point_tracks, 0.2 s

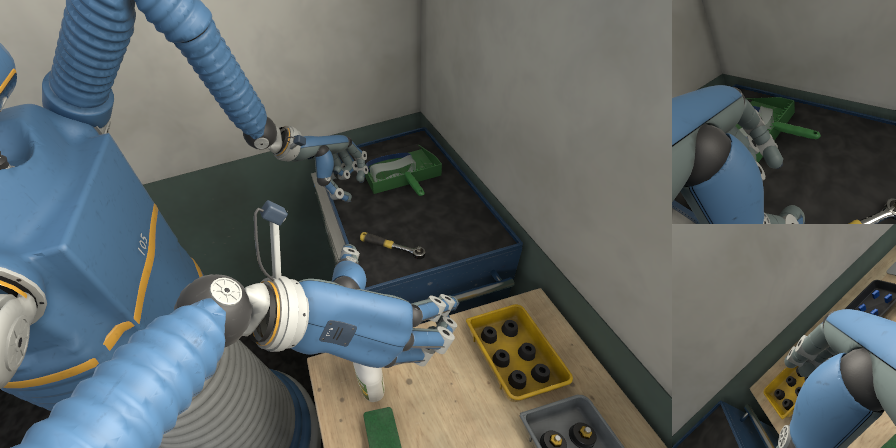R 98 95 631, 37 -17 91, 84 48 -26, 154, tips 26 -17 196, 37 167 199, 7 168 200, -22 168 194. L 53 -103 1089, 51 76 40, -56 64 -52, 32, tips 28 -32 189, 30 -110 178, 11 -70 120, -18 -64 107. Camera 849, -15 -71 -69
0: (374.2, 307.4, 0.521)
1: (349.8, 254.3, 0.653)
2: (442.6, 308.3, 0.608)
3: (0.026, -0.017, 0.196)
4: (0.037, 0.167, 0.199)
5: (0.007, 0.168, 0.200)
6: (-0.022, 0.168, 0.194)
10: (332.2, 151.5, 1.041)
11: (348.8, 192.3, 1.075)
12: (358.5, 181.5, 1.103)
13: (0.028, -0.032, 0.189)
14: (0.030, -0.110, 0.178)
15: (0.011, -0.070, 0.120)
16: (-0.018, -0.064, 0.107)

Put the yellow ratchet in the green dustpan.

0: (374.1, 307.4, 0.521)
1: (349.6, 254.2, 0.653)
2: (442.5, 308.0, 0.608)
10: (342.7, 169.4, 1.038)
11: (358.7, 208.7, 1.078)
12: (366.1, 199.4, 1.102)
13: (0.029, -0.041, 0.182)
14: (0.031, -0.107, 0.177)
15: (0.011, -0.070, 0.118)
16: (-0.018, -0.065, 0.105)
